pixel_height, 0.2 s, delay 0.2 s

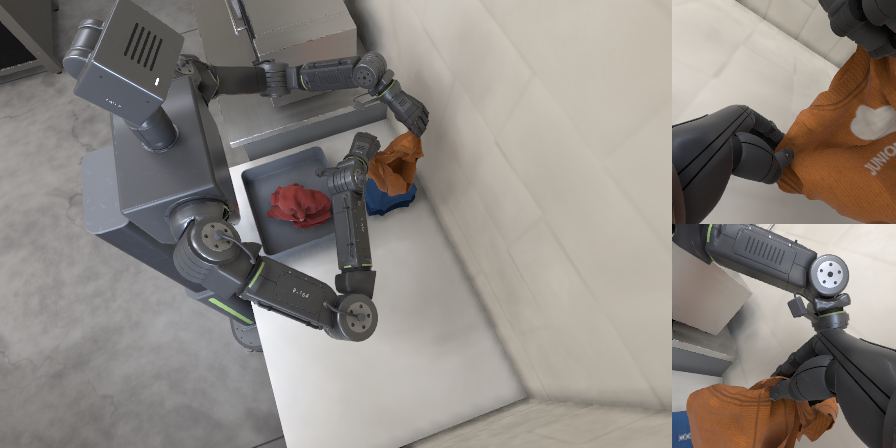R 30 834 578, 16 88 45, 28 -47 83, 2, tips 11 33 106, 18 46 107, 5 48 106, -10 47 101, -23 40 92. L 171 836 631, 42 91 -1, -58 28 76, 0, tips 17 -45 98, 17 -56 106, 4 -48 105, -11 -46 102, -23 -47 92. Base. Camera 1208, -5 92 40, 100 5 0

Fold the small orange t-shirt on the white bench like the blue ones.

R369162361500494500498t511553461i496468481m499484492r500495498l499501500 L413135360500498500500t503473478i500530486m500512494r500499500l500500500 B500500500
